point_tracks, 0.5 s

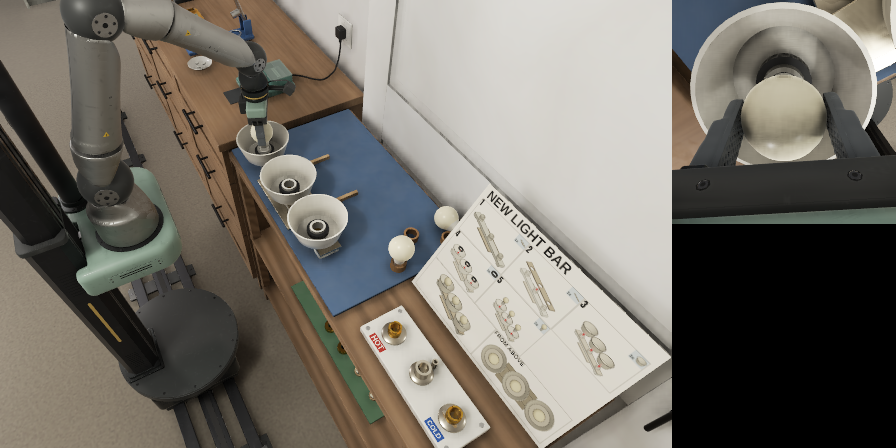R -200 -246 1264, 0 62 78, 7 78 -62, 59. Base. Camera 953, 1 -62 -78
0: (255.1, 94.9, 1.170)
1: (261.4, 122.6, 1.289)
2: (260.6, 141.7, 1.240)
base: (0.000, 0.000, 0.000)

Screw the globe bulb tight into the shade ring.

0: (255.5, 95.2, 1.171)
1: (264.2, 123.2, 1.289)
2: (257.8, 141.6, 1.242)
